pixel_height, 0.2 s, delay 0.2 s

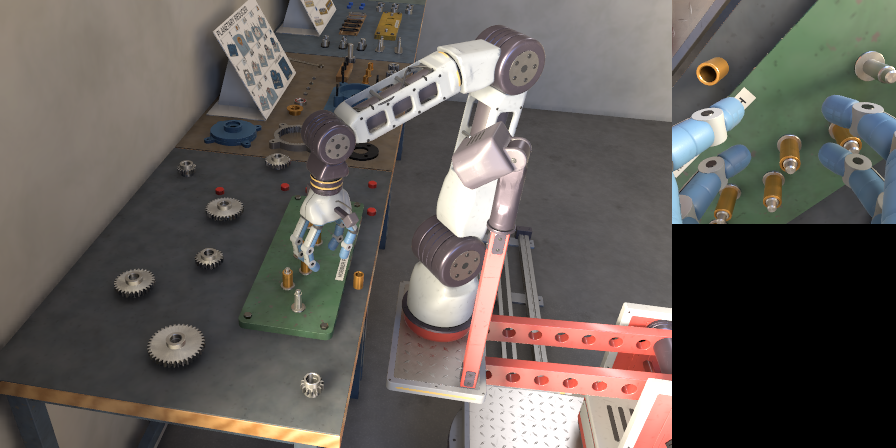R 2 733 999, 0 100 0, -80 0 -60, 50, tips 19 -33 147, 18 33 147, -18 32 147, -18 -33 147. Base. Camera 826, 2 55 83, 100 -3 0

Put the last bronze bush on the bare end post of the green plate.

R337252091500567499501t500500500i500500500m500500500r500500500 B500500500
